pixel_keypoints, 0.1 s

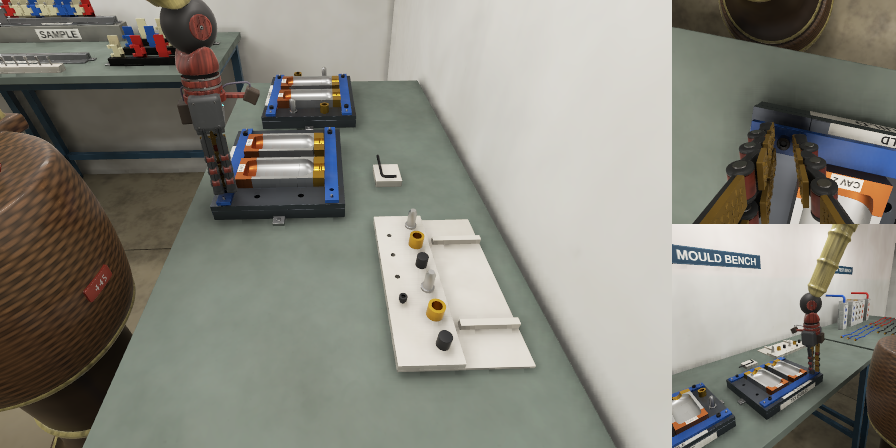R -226 -85 716, 1 80 59, -26 -57 78, 17. Camera 481, -1 -74 -67

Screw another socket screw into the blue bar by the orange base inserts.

R375350500388439509388432491
